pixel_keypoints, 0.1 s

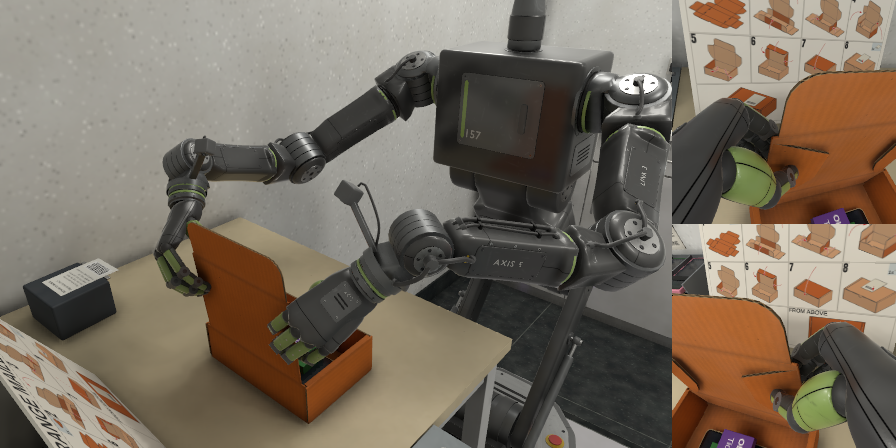R -196 88 808, 60 80 -5, -64 44 -64, 1, tips 15 41 122, 19 57 124, 4 57 124, -13 59 120, -28 56 110. L -69 138 708, -49 42 77, 63 -44 64, 1, tips 15 -41 122, 21 -56 125, 4 -58 124, -12 -62 120, -28 -55 109. Base. Camera 1402, -2 -90 -44

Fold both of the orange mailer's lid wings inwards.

R330491505379578502371586506t499510496i501488495m501494497r500500500l500501500 L493608504455644500447655504t500488496i499513495m500505498r500500500l500500500 B500500500
